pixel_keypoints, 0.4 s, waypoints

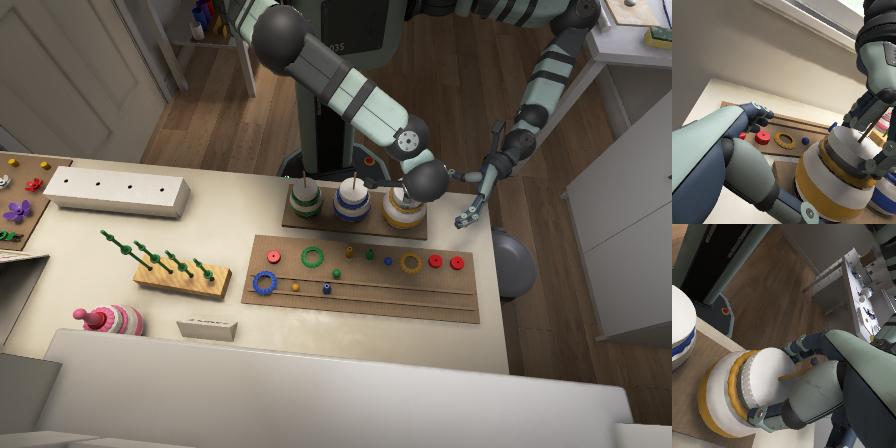R 156 -69 735, -2 47 88, 34 -83 45, 62, tips 13 4 105, 20 79 106, 5 78 105, -9 37 46. L 244 -63 760, -96 19 22, -7 -88 47, 81, tips 13 28 92, 18 -106 93, 3 -107 94, -10 -107 91. Base. Camera 1478, 2 -47 -88

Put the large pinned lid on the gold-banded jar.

R586396499568468504576432495t501518499i499491500m500490499r500500500 L625448525568441522575493527t500500500i500499501m500500500r500500500 B500500500
